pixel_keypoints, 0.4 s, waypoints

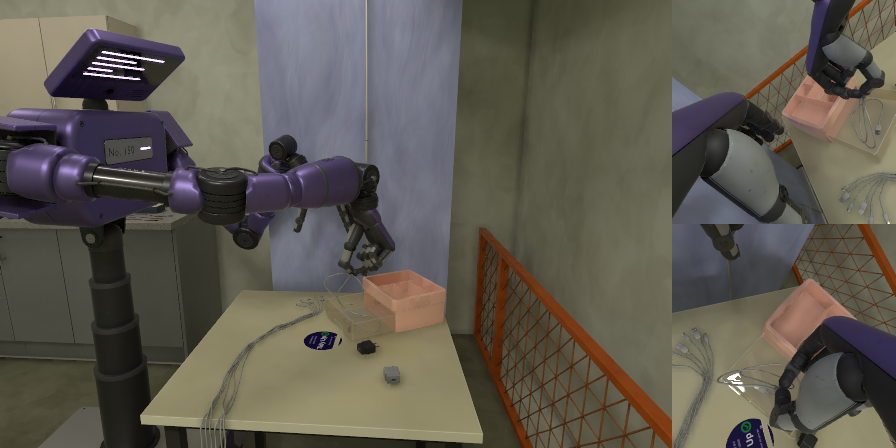R 51 167 1462, -43 90 4, 75 33 57, 0, tips 29 71 196, 31 100 199, 12 79 109, -18 75 98, -39 73 89. L -47 13 1672, 1 97 23, -99 -1 10, 168, tips 26 18 216, 37 -182 218, 7 -183 219, -22 -184 213, -49 -181 180. Camera 1430, -2 -97 -23

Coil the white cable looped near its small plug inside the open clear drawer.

R532521490520572487526574491t501508497i501493497m500500501r500501500l501500500 L486457499
